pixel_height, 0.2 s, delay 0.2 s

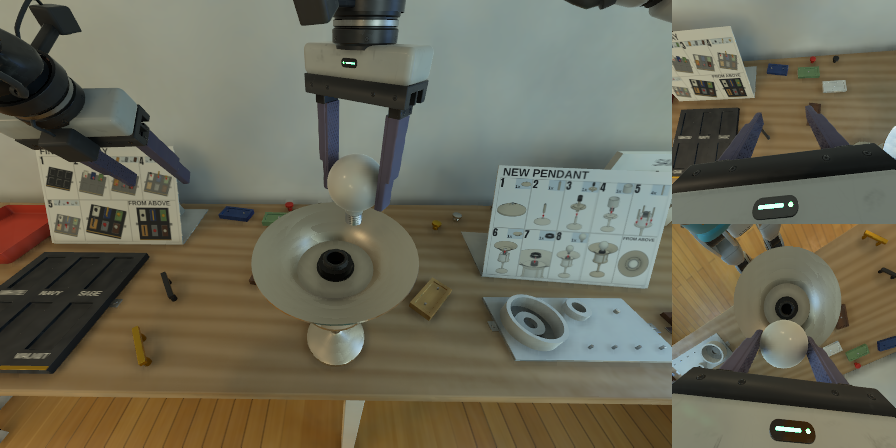R 28 178 299, 0 100 0, -78 0 63, 78. L -311 199 377, -6 82 57, 100 0 10, 79. Base. Head 0 39. Camera 541, 0 63 78, 100 0 0

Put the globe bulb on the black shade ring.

R339211342501426500495 B500500500
